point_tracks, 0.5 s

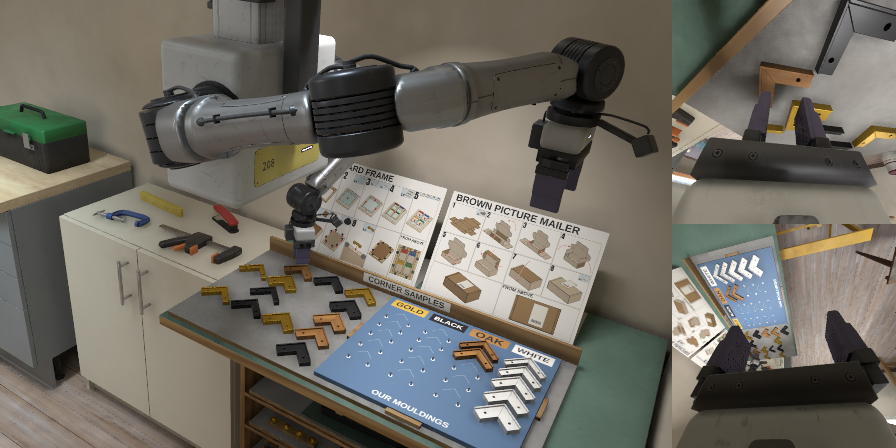R 315 -49 881, -7 90 43, -53 33 -78, 94. L -97 89 1716, -7 90 43, 22 43 -87, 32. Base. Camera 902, 7 -90 -43
0: (573.9, 107.4, 0.829)
1: (563.7, 178.3, 0.925)
2: (543.6, 201.3, 0.836)
10: (302.2, 216.1, 1.664)
11: (302.0, 259.4, 1.693)
12: (298.9, 250.4, 1.739)
base: (0.000, 0.000, 0.000)

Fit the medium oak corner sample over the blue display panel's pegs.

0: (573.9, 107.5, 0.829)
1: (563.7, 178.5, 0.925)
2: (543.6, 201.4, 0.836)
10: (294.7, 219.0, 1.688)
11: (294.5, 261.6, 1.717)
12: (291.6, 252.7, 1.763)
